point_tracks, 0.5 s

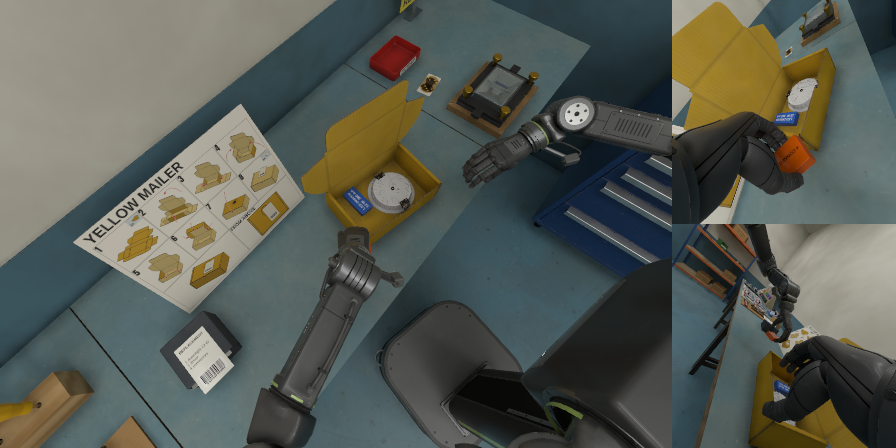R 328 -99 716, -37 52 77, -83 19 -53, 50, tips 12 8 104, 18 70 105, 3 71 105, -10 70 103, -23 73 92. L 52 62 709, 3 38 92, -6 92 -38, 35, tips 13 -14 105, 18 -62 105, 3 -61 105, -10 -61 102, -23 -57 92. Base. Camera 800, -3 -38 -93
0: (523.2, 141.5, 0.623)
1: (488.1, 177.7, 0.734)
2: (470.2, 181.5, 0.697)
3: (0.012, 0.008, 0.104)
4: (0.018, 0.070, 0.105)
5: (0.003, 0.071, 0.105)
6: (-0.010, 0.070, 0.103)
7: (-0.023, 0.073, 0.092)
10: (360.6, 231.5, 0.599)
11: (357.7, 262.3, 0.699)
12: (358.5, 239.0, 0.720)
13: (0.013, -0.014, 0.105)
14: (0.018, -0.062, 0.105)
15: (0.003, -0.061, 0.105)
16: (-0.010, -0.061, 0.102)
17: (-0.023, -0.057, 0.092)
base: (0.000, 0.000, 0.000)

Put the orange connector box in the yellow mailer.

0: (523.3, 141.5, 0.623)
1: (488.1, 177.8, 0.734)
2: (470.3, 181.5, 0.697)
6: (-0.010, 0.071, 0.103)
10: (372.1, 205.1, 0.624)
11: (364.2, 234.3, 0.728)
12: (371.6, 220.1, 0.741)
13: (0.013, -0.030, 0.102)
14: (0.018, -0.052, 0.103)
15: (0.003, -0.056, 0.104)
16: (-0.011, -0.059, 0.102)
17: (-0.023, -0.056, 0.092)
